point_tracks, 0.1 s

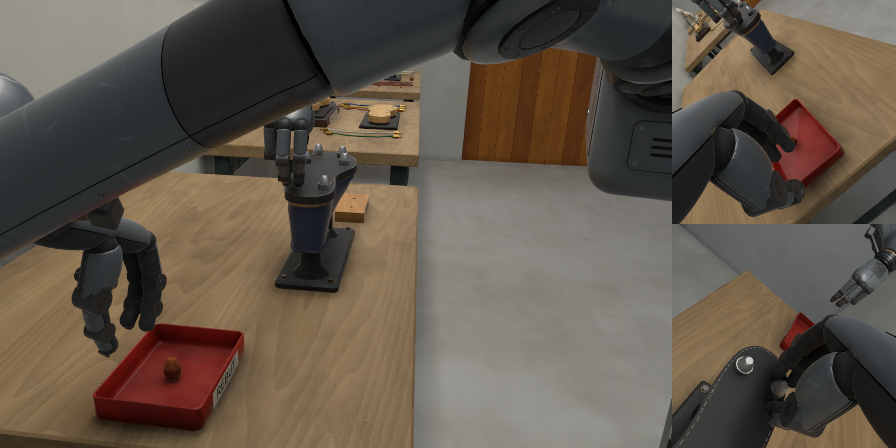R -60 -78 901, -3 94 34, -10 33 -94, 26, tips 17 25 124, 25 68 124, 6 68 125, -13 40 66. L -194 93 549, -2 94 34, -27 32 -91, 30, tips 17 -24 123, 26 -70 125, 6 -70 125, -13 -40 67. Base. Camera 416, 2 -94 -34
0: (295.2, 89.9, 0.860)
1: (297.2, 167.5, 0.922)
2: (292.3, 175.1, 0.879)
3: (0.017, 0.025, 0.124)
4: (0.025, 0.068, 0.124)
5: (0.006, 0.068, 0.125)
6: (-0.013, 0.040, 0.066)
10: (108.7, 200.0, 0.508)
11: (105.7, 338.8, 0.526)
12: (138.1, 312.9, 0.571)
13: (0.017, -0.024, 0.123)
14: (0.026, -0.070, 0.125)
15: (0.006, -0.070, 0.125)
16: (-0.013, -0.040, 0.067)
base: (0.000, 0.000, 0.000)

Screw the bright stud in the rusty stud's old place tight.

0: (294.0, 90.7, 0.861)
1: (289.4, 168.5, 0.920)
2: (298.5, 175.8, 0.880)
10: (108.0, 200.8, 0.508)
11: (105.1, 339.7, 0.526)
12: (137.8, 313.4, 0.571)
13: (0.016, -0.024, 0.123)
base: (0.000, 0.000, 0.001)
